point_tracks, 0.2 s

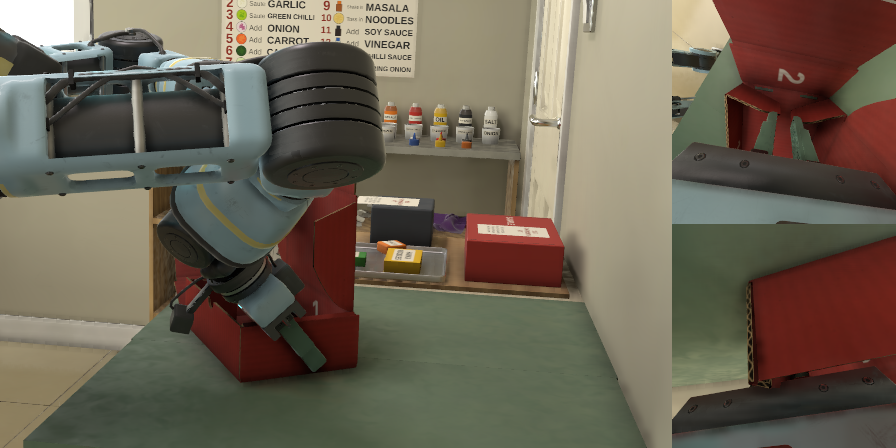R -30 151 1080, 55 72 42, -40 -22 89, 13. L -122 74 1237, -3 98 20, 93 -5 37, 21. Base. Camera 1192, 4 -98 -20
0: (248.1, 281.6, 1.030)
1: (314.3, 359.1, 1.066)
2: (303.7, 349.3, 1.095)
10: (243.2, 189.7, 1.212)
11: (257.4, 278.1, 1.244)
12: (227.7, 280.4, 1.229)
base: (0.000, 0.000, 0.000)

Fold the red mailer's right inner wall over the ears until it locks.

0: (249.0, 302.9, 1.031)
1: (318.8, 376.8, 1.066)
2: (308.3, 366.9, 1.095)
10: (243.6, 196.9, 1.216)
11: (257.2, 285.0, 1.248)
12: (226.5, 287.1, 1.232)
